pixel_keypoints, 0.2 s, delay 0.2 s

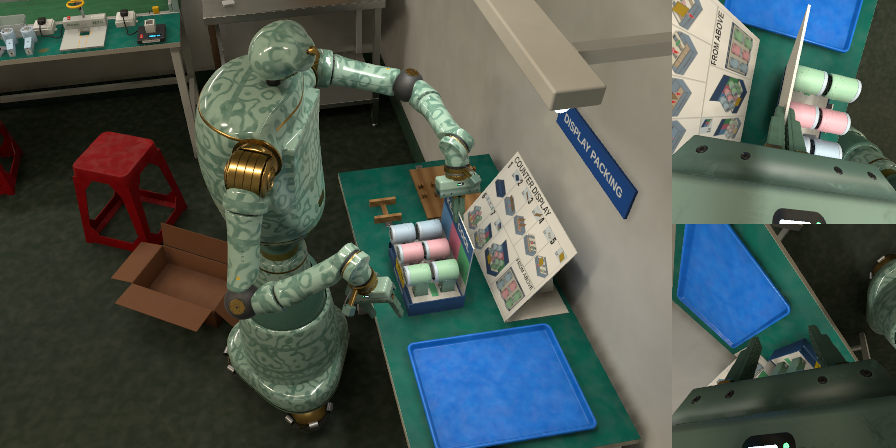R 127 224 1625, 45 64 62, -85 10 51, 67. L 336 -18 1759, 10 91 40, -98 15 -10, 2. Base. Camera 1489, -2 -70 -71

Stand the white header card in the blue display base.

R529589500 L617427508617489505621488505 B500500500
